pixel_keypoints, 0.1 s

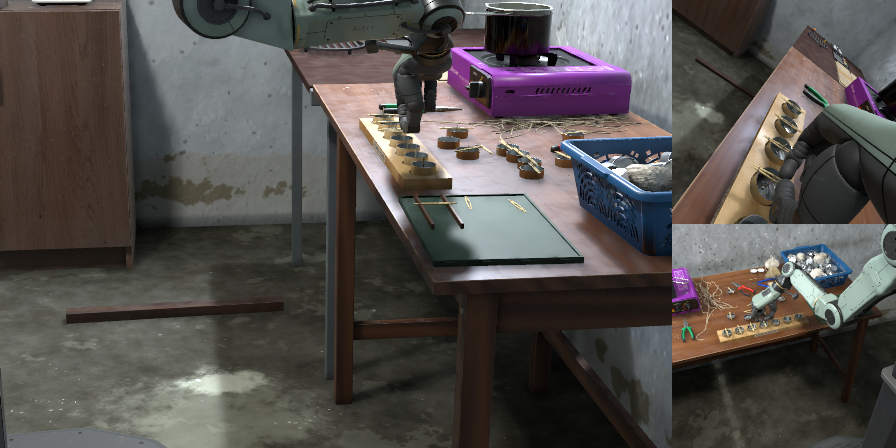R 121 -153 1874, -1 93 35, -7 -35 93, 0, tips 22 46 129, 25 65 131, 8 52 85, -13 49 76. Camera 480, 1 -95 -31

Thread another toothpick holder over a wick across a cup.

R573260500572367500570362500t500501499i500499499m500500500r500500500
